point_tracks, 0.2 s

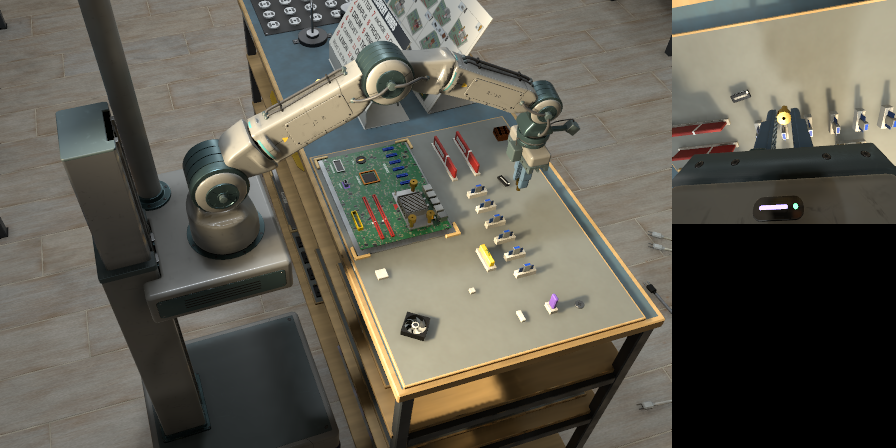R 422 -103 1624, 1 66 75, 25 73 -64, 17. Base. Camera 1257, -1 -66 -75
0: (530.3, 138.8, 1.534)
1: (516.6, 172.5, 1.636)
2: (523.2, 183.6, 1.612)
base: (0.000, 0.000, 0.000)

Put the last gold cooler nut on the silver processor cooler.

0: (512.9, 133.2, 1.525)
1: (497.8, 169.4, 1.623)
2: (508.5, 176.6, 1.608)
